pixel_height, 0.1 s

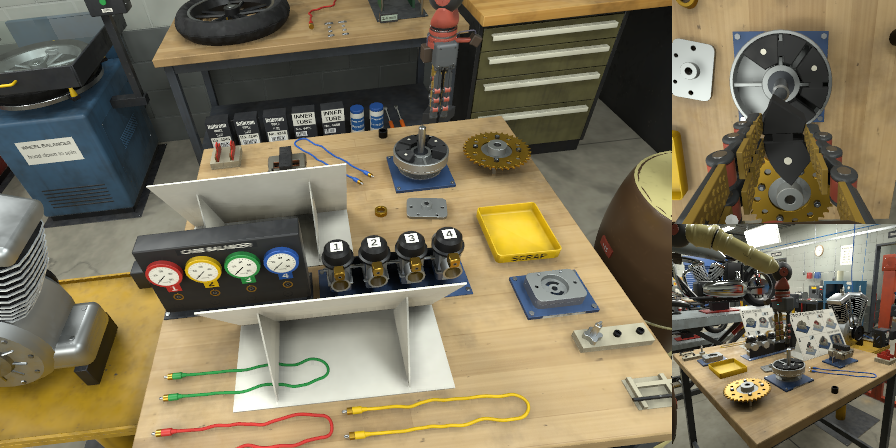R 217 596 1050, -1 100 1, -12 -1 99, 40. Base. Camera 810, -5 69 72, 100 8 0

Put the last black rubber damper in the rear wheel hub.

R430118201499503500491 B500500500
